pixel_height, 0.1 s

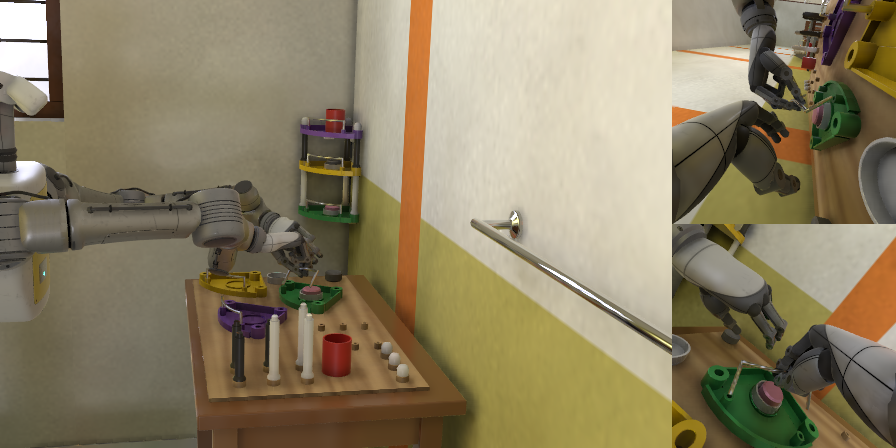R -67 580 2032, 45 86 22, 78 -50 37, 0, tips 18 47 134, 26 57 136, 7 55 134, -11 45 62. L -41 573 2134, 80 58 -16, -13 43 89, 64, tips 12 -11 134, 26 -91 136, 7 -90 136, -11 -43 72. Base. Camera 663, 1 22 98, 100 -3 0

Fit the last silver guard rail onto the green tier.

R301272080t500505498i499495498m500498499r500500500 L312258090500500500501t500501500i500500500m500500500r500500500
